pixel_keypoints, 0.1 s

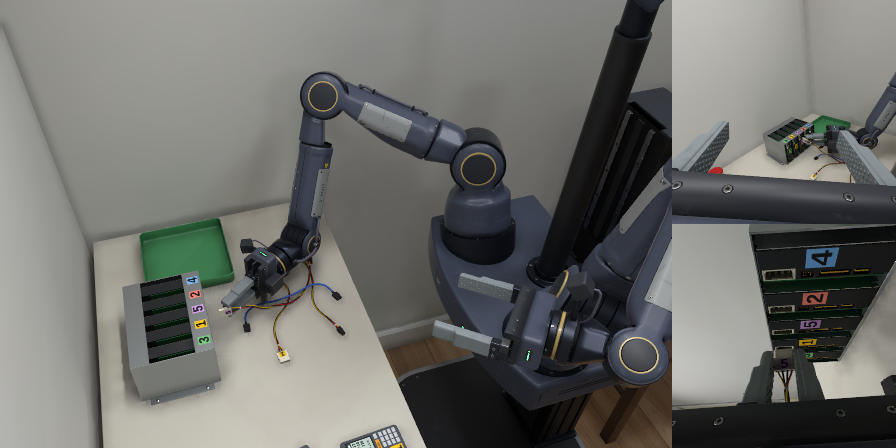R -209 160 1240, -60 57 -57, -2 70 71, 20. L 161 109 846, -90 -24 35, 43 -44 79, 110. Camera 1845, 0 -72 -69

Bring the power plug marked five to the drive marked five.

R431568499388614502390629496 L709660500631582500604661500
